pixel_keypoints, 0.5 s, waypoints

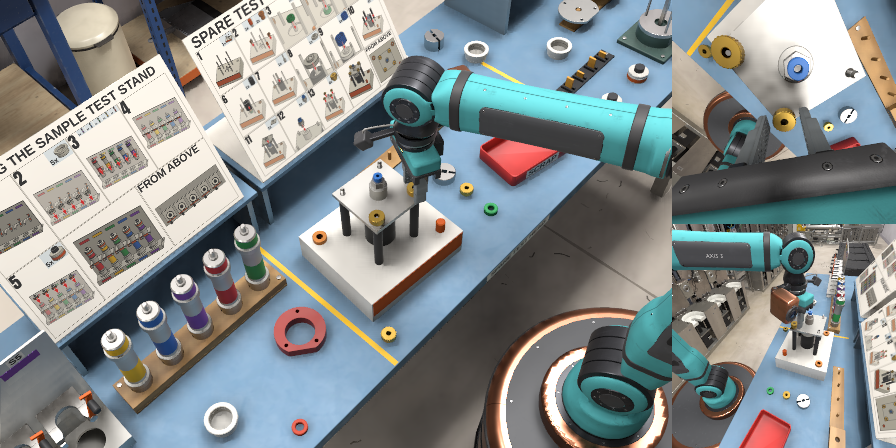R 137 -66 1296, 8 60 80, -31 -75 59, 38. Camera 1216, -7 -59 -80

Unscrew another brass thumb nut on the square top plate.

R577374502579450510575438493
